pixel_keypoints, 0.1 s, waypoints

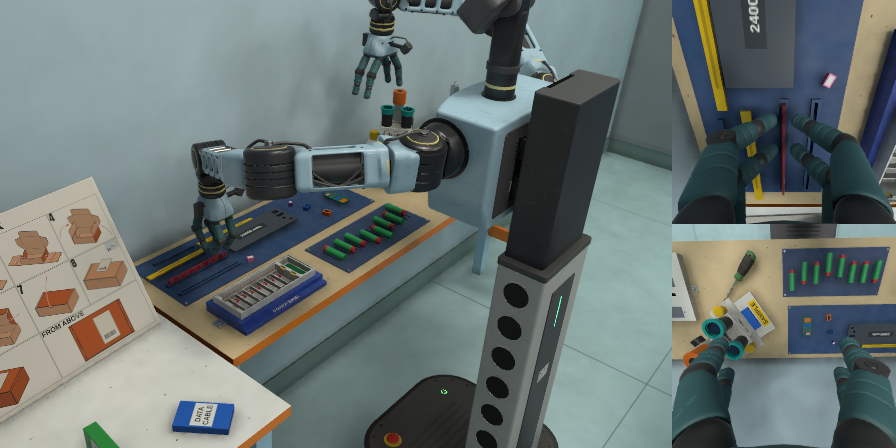R 106 -351 1750, -3 86 51, -66 36 -66, 112, tips 19 -66 131, 19 66 131, -19 66 131, -19 -66 131. L -275 48 1582, -4 86 51, 75 36 -55, 14, tips 19 15 131, 19 -15 131, -19 -14 131, -19 14 131. Base. Camera 901, 3 -86 -51

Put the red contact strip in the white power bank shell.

R544222500556284500524302500 L379473509388546507376536510i500499500m500499500r500500500 B500500500
